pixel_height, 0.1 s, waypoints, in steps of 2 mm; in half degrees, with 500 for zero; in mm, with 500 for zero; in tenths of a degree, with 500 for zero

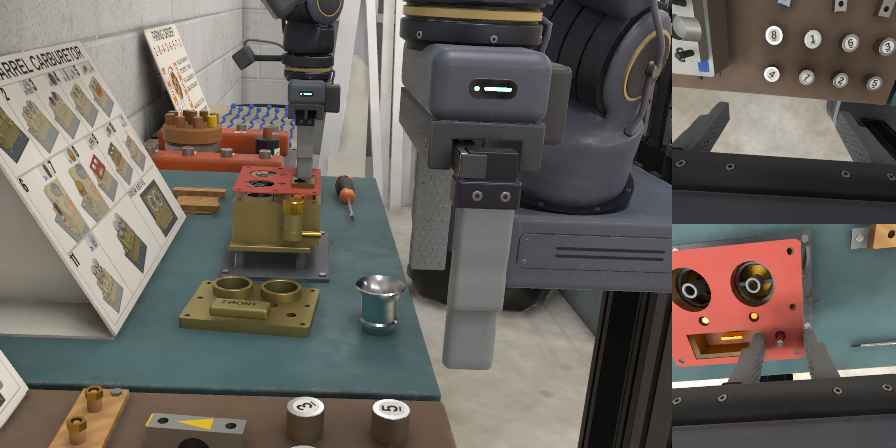R -33 231 1015, 0 100 0, -2 0 100, 39. L 62 139 351, 0 100 0, -3 0 100, 110. Base. Camera 1128, 1 30 96, 100 -5 0

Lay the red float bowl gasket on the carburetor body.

R304168446500499500495 L445286494500500500500 B500500500
